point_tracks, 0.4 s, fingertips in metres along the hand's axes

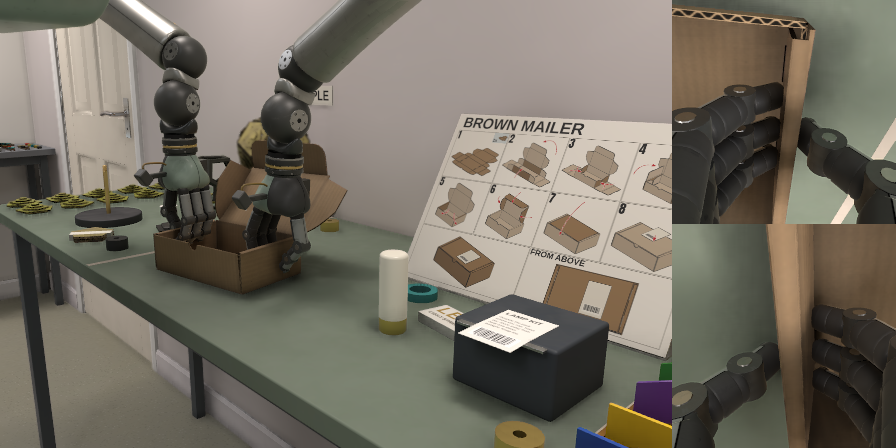R -90 62 982, -6 96 27, -78 -21 58, 15, tips 0 -9 143, 23 24 146, 0 24 146, -23 24 146. L -271 19 1086, 1 97 23, -79 -14 59, 4, tips 0 13 144, 23 -8 146, 0 -8 146, -23 -8 146. Base. Camera 322, 0 -97 -23
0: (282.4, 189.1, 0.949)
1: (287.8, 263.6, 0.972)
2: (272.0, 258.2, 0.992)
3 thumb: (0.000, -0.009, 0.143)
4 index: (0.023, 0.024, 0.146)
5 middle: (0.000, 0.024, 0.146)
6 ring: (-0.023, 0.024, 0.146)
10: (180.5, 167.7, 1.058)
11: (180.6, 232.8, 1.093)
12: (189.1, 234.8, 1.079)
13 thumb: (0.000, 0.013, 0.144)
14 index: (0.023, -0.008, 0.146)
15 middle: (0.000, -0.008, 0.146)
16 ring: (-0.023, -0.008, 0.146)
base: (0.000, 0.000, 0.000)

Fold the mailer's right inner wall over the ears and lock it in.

0: (282.6, 189.7, 0.948)
1: (282.5, 262.4, 0.978)
2: (273.6, 258.9, 0.990)
3 thumb: (0.000, 0.010, 0.132)
4 index: (0.023, 0.015, 0.143)
5 middle: (0.000, 0.015, 0.144)
6 ring: (-0.023, 0.015, 0.143)
10: (180.9, 169.8, 1.058)
11: (181.6, 235.0, 1.092)
12: (188.8, 236.7, 1.080)
13 thumb: (0.000, -0.011, 0.131)
14 index: (0.023, 0.004, 0.142)
15 middle: (0.000, 0.006, 0.140)
16 ring: (-0.023, 0.005, 0.140)
